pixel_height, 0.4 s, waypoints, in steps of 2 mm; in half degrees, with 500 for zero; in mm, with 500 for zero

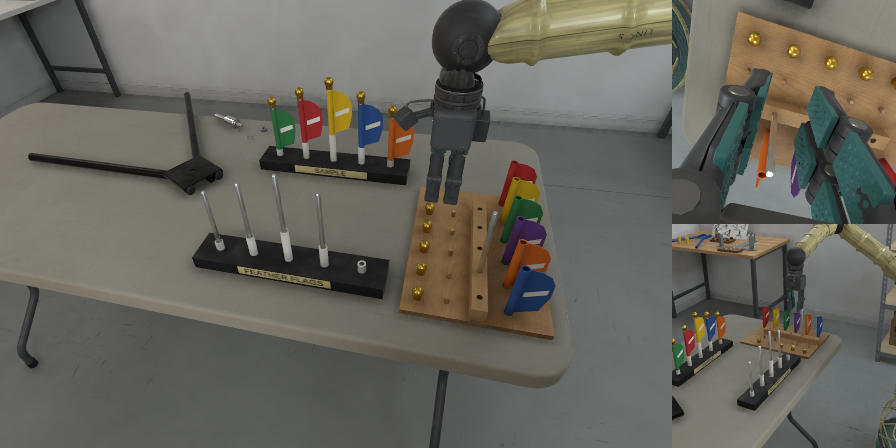R 155 411 548, -1 100 1, 25 0 97, 30. Camera 1394, -3 66 75, 100 5 0

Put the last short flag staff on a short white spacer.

R505197482499500499500
